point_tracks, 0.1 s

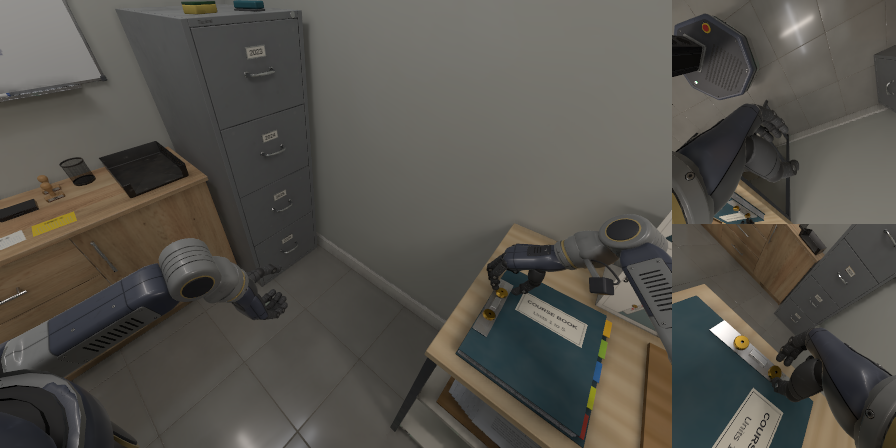R 400 147 635, 0 74 67, -84 -36 40, 25, tips 14 27 124, 24 67 125, 7 67 125, -10 41 65, -21 39 59. L -136 129 599, 49 -18 85, 17 -94 -30, 47, tips 15 -16 124, 21 -78 125, 4 -78 125, -13 -78 122, -28 -80 109. Base. Camera 596, 0 -75 -66
0: (530.2, 251.1, 0.555)
1: (516.3, 290.1, 0.626)
2: (495.1, 281.3, 0.644)
3: (0.014, 0.027, 0.124)
4: (0.024, 0.067, 0.125)
5: (0.007, 0.067, 0.125)
6: (-0.010, 0.041, 0.065)
7: (-0.021, 0.039, 0.059)
10: (228.7, 305.3, 0.496)
11: (275.1, 268.0, 0.589)
12: (272.0, 294.5, 0.609)
13: (0.015, -0.016, 0.124)
14: (0.021, -0.078, 0.125)
15: (0.004, -0.078, 0.125)
16: (-0.013, -0.078, 0.122)
17: (-0.028, -0.080, 0.109)
base: (0.000, 0.000, 0.000)

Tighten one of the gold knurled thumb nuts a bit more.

0: (530.3, 251.3, 0.555)
1: (516.3, 290.2, 0.626)
2: (495.2, 281.6, 0.644)
3: (0.014, 0.026, 0.124)
4: (0.024, 0.066, 0.125)
6: (-0.010, 0.040, 0.066)
7: (-0.021, 0.039, 0.060)
10: (228.9, 305.1, 0.497)
11: (275.2, 267.9, 0.589)
12: (272.1, 294.3, 0.609)
15: (0.004, -0.077, 0.126)
17: (-0.028, -0.081, 0.109)
